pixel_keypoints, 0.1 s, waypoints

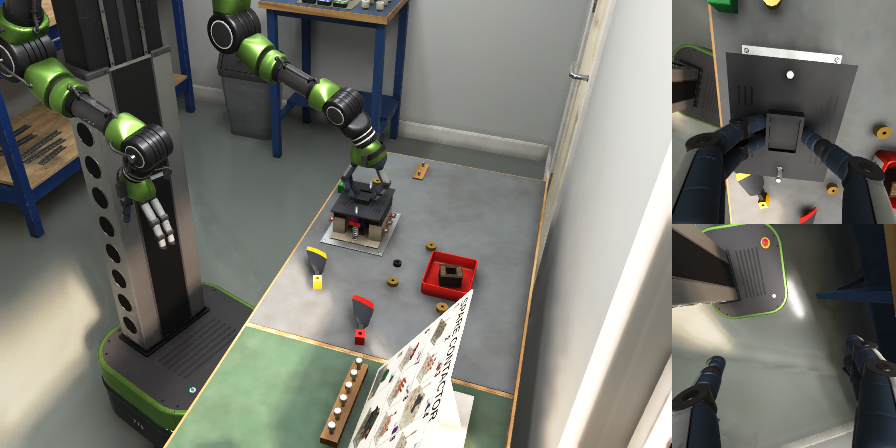R -425 10 1418, 1 83 55, 77 35 -54, 126, tips 0 -75 146, 12 74 147, -12 74 147. L 72 -76 1607, -6 81 58, 94 24 -23, 37, tips 0 27 144, 12 -27 147, -12 -27 147. Base. Camera 1732, 2 -81 -58

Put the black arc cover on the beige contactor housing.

R301436500291488500331523500i500500500m500500500 L533375495536439498521437492t500488497i500512497m500511497 B500500500
